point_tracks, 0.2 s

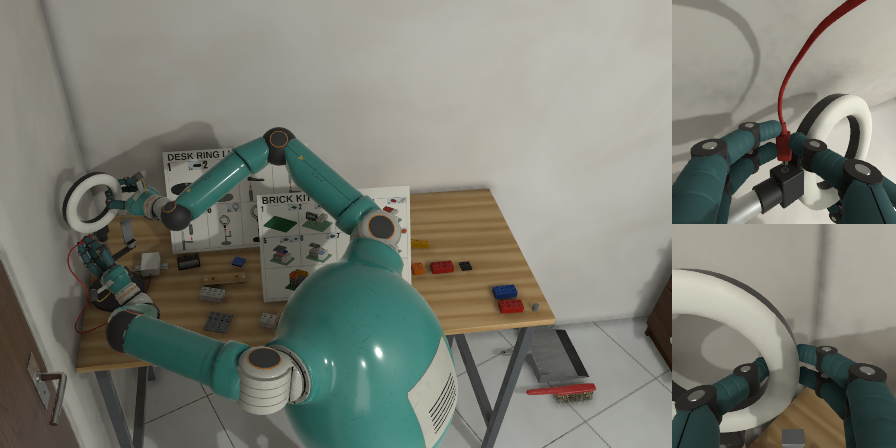R -558 -86 1706, -78 -28 55, 61 -53 59, 18, tips 0 -18 145, 12 17 146, -12 16 146. L -628 50 1697, -62 -78 -4, 55 -39 -74, 6, tips 0 12 145, 12 -10 146, -12 -12 147. Base. Camera 1416, 3 -75 -67
0: (144.8, 201.9, 1.639)
1: (109.1, 193.0, 1.694)
2: (121.1, 185.6, 1.717)
3: (0.000, -0.018, 0.145)
4: (0.012, 0.017, 0.146)
5: (-0.012, 0.016, 0.146)
10: (116.1, 279.7, 1.702)
11: (87.5, 240.7, 1.687)
12: (84.7, 244.5, 1.707)
13: (0.000, 0.012, 0.145)
14: (0.012, -0.010, 0.146)
15: (-0.012, -0.012, 0.147)
base: (0.000, 0.000, 0.000)

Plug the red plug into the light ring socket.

0: (144.9, 202.7, 1.641)
1: (111.7, 192.7, 1.701)
2: (119.0, 188.2, 1.715)
3: (0.000, 0.006, 0.133)
4: (0.012, -0.004, 0.137)
5: (-0.012, -0.002, 0.138)
10: (117.0, 278.8, 1.704)
11: (87.9, 240.4, 1.692)
12: (85.7, 243.4, 1.706)
13: (0.000, 0.001, 0.140)
14: (0.012, -0.002, 0.143)
15: (-0.012, -0.001, 0.143)
